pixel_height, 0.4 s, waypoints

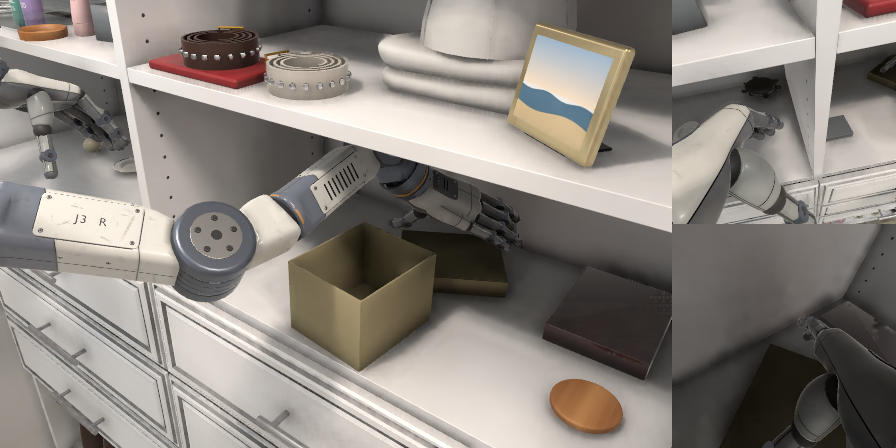R 172 429 763, 10 91 41, 99 -5 -14, 96, tips 15 -37 106, 26 140 100, 4 138 113, -17 141 101, -38 123 85. L -343 300 747, 42 88 -21, -49 3 -87, 96, tips 15 12 123, 21 -106 124, 4 -106 125, -13 -107 122, -28 -104 102. Camera 481, 0 48 88, 100 0 0

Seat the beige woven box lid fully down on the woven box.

R445242029483500504500t500500500i500499501m500502499r500500500l500499501 L086153181
